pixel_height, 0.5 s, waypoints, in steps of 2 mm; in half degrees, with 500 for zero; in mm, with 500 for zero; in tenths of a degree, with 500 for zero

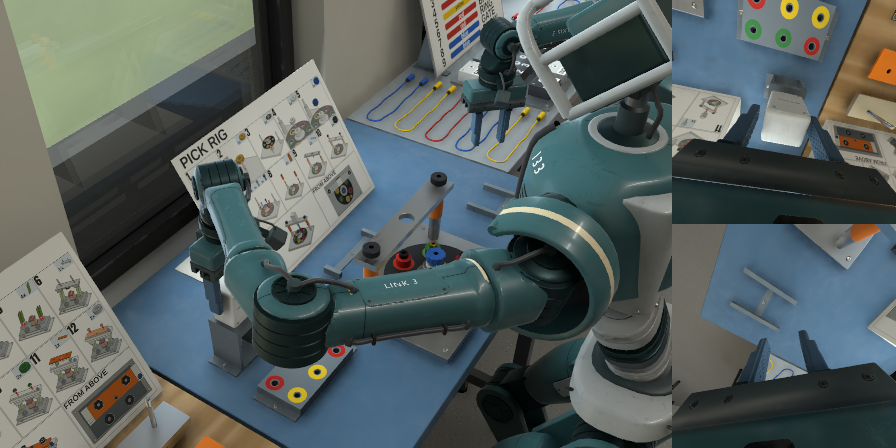R 291 822 1278, 0 100 0, -98 0 -20, 41. L -171 838 866, -1 100 0, -55 -1 -84, 66. Base. Camera 1780, -1 63 78, 100 1 0

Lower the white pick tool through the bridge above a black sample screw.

L231290471500500500470 B500500500
